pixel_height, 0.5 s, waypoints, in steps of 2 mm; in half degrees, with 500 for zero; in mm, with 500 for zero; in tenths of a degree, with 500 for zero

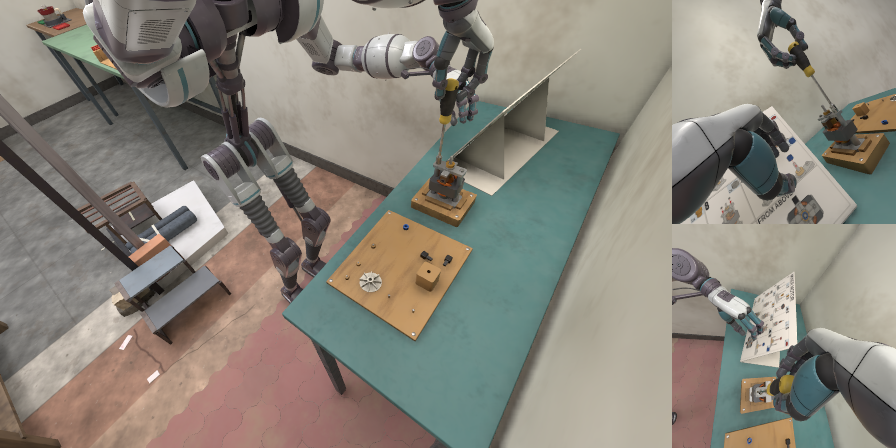R 210 373 685, -24 97 -7, 91 25 32, 26, tips 21 35 153, 33 81 154, 8 82 155. L 309 566 872, 22 79 -57, -27 62 74, 40, tips 21 -28 153, 30 -88 154, 6 -89 154. Base. Camera 1524, -9 76 65, 99 12 0

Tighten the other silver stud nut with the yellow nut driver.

R448090575499611502485t504533488i498484495m500481492 L458117479500500500500t500500500m500500500 B500500500
